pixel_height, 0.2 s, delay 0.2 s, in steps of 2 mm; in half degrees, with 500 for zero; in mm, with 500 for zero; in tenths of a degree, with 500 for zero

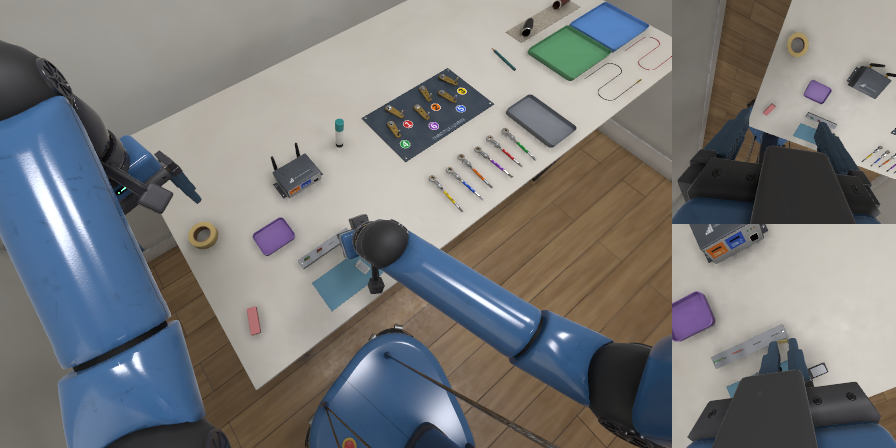R 32 634 258, -17 89 43, 93 1 36, 15. L -259 391 189, 0 100 0, 64 0 77, 94. Base. Camera 1491, -1 91 41, 100 1 0

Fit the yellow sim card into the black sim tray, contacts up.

R363237430465549495499 L161216550 B500500500
